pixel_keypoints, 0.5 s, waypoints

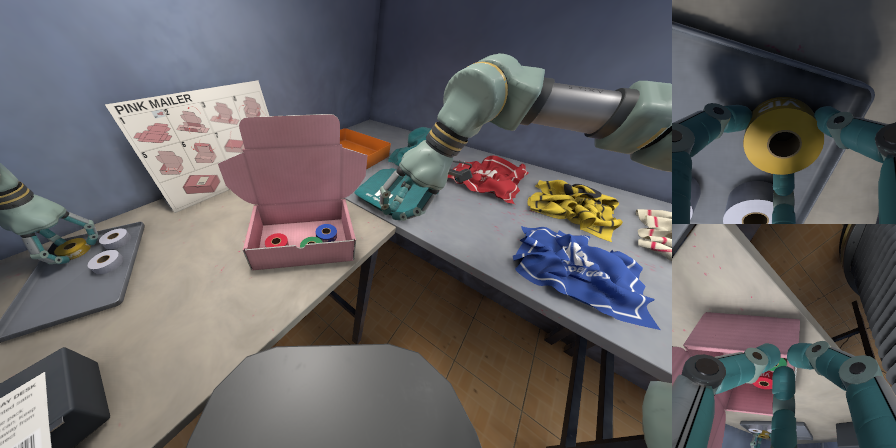R 122 -31 476, -35 66 66, -35 57 -75, 8, tips 0 -12 147, 10 6 147, -11 6 147. L -666 57 563, -6 70 71, -94 -27 18, 52, tips 0 33 147, 30 -17 147, -29 -17 147. Base. Camera 1292, 0 -74 -67

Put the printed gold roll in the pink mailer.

R591406500557471505555483495t500500500i499500500m500500500 L189474486225523486242533491t500490496i486508495m513507495 B500500500
